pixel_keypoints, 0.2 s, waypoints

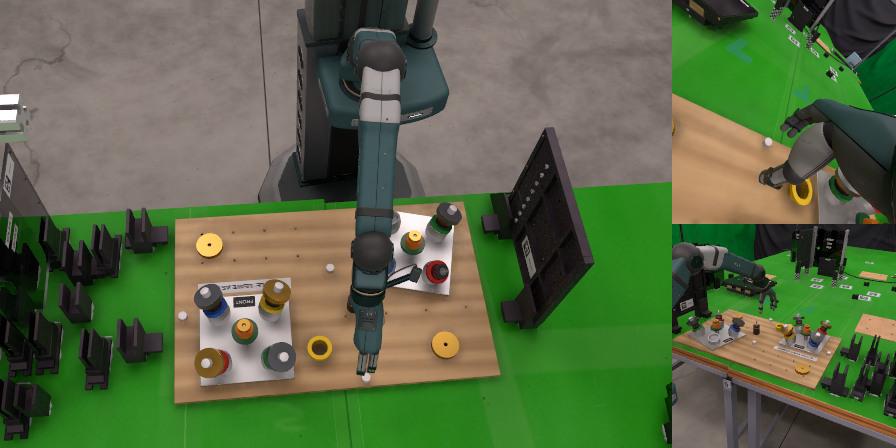R 67 244 1413, 2 46 89, -14 88 -45, 69, tips 15 5 124, 21 89 125, 4 88 125. Base. Camera 1448, 6 -48 -88

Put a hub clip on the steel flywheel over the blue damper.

R539680505533679504532744502t500500500i500501500m500500500 B500500500
